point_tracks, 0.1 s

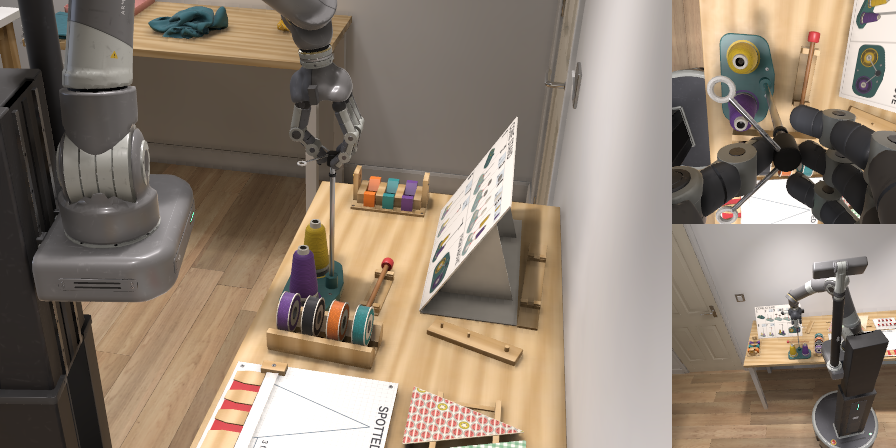R -9 -134 1590, 14 87 47, 97 -3 -24, 17, tips 0 -20 175, 30 13 176, 0 21 178, -30 14 176. Base. Camera 1010, 1 -86 -51
0: (320.6, 91.4, 1.534)
1: (320.4, 152.2, 1.595)
2: (339.6, 151.3, 1.586)
3: (0.000, -0.020, 0.175)
4: (0.030, 0.013, 0.176)
5: (0.000, 0.021, 0.178)
6: (-0.030, 0.014, 0.176)
base: (0.000, 0.000, 0.000)

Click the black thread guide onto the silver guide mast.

0: (320.8, 94.2, 1.536)
1: (324.3, 154.7, 1.595)
2: (335.8, 154.1, 1.590)
3: (0.000, -0.014, 0.172)
5: (0.000, 0.010, 0.175)
